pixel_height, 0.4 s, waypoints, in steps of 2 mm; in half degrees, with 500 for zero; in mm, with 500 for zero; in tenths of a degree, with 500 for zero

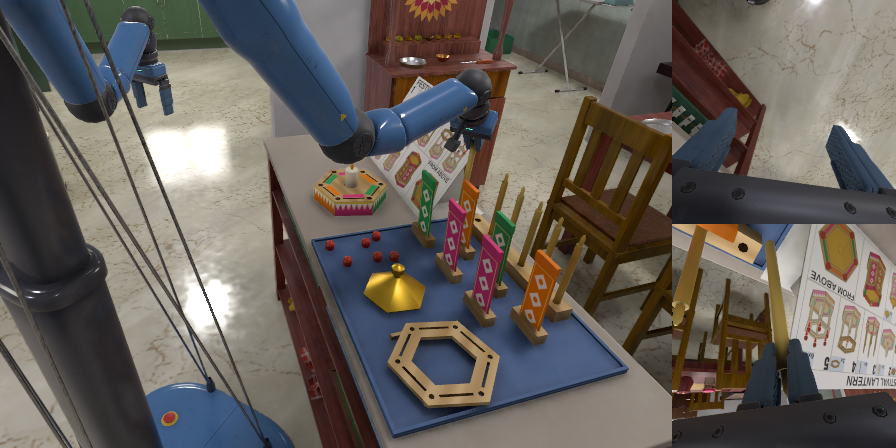R 353 475 1034, 31 78 53, -86 0 51, 13. L -501 490 1259, 0 100 0, -87 0 49, 94. Base. Camera 1535, 2 57 82, 100 -3 0

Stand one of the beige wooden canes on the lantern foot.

R420122538499489500487 L154105522 B500500500
